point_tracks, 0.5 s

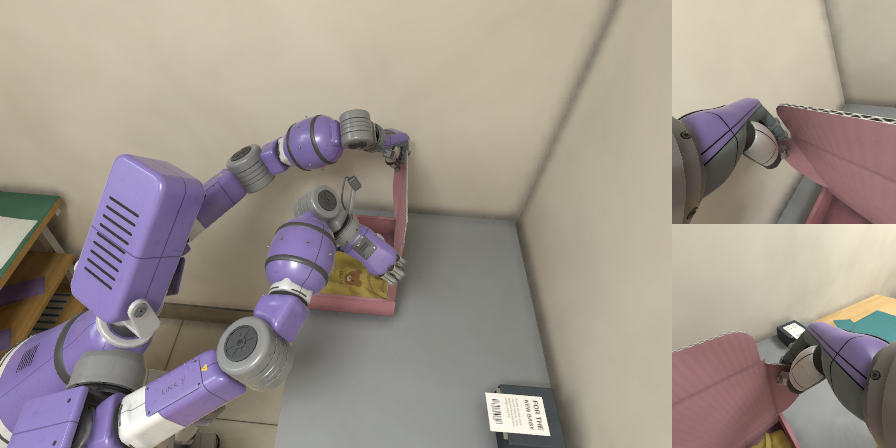R 128 79 958, 48 31 82, 58 59 -56, 0, tips 13 40 123, 20 50 123, 4 56 125, -13 62 121. L 158 -144 1156, 19 62 76, -63 67 -39, 0, tips 13 -45 121, 21 -54 124, 5 -64 126, -13 -55 122. Base. Camera 1002, 1 -67 -74
0: (372.1, 245.4, 0.860)
1: (392.8, 257.8, 0.964)
2: (399.0, 263.9, 0.952)
3: (0.013, 0.040, 0.123)
4: (0.020, 0.050, 0.123)
5: (0.004, 0.056, 0.125)
6: (-0.013, 0.062, 0.121)
10: (392.8, 129.2, 1.065)
11: (395.1, 168.5, 1.152)
12: (399.7, 163.6, 1.160)
13: (0.013, -0.045, 0.121)
14: (0.021, -0.054, 0.124)
15: (0.005, -0.064, 0.126)
16: (-0.013, -0.055, 0.122)
base: (0.000, 0.000, 0.000)

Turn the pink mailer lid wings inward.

0: (368.9, 241.7, 0.864)
1: (391.2, 256.5, 0.966)
2: (396.6, 263.0, 0.954)
3: (0.022, 0.073, 0.104)
4: (0.019, 0.033, 0.114)
5: (0.005, 0.044, 0.118)
6: (-0.012, 0.057, 0.119)
10: (391.6, 129.2, 1.066)
11: (394.2, 169.4, 1.150)
12: (397.6, 164.2, 1.160)
13: (0.023, -0.075, 0.103)
14: (0.020, -0.035, 0.115)
15: (0.005, -0.048, 0.119)
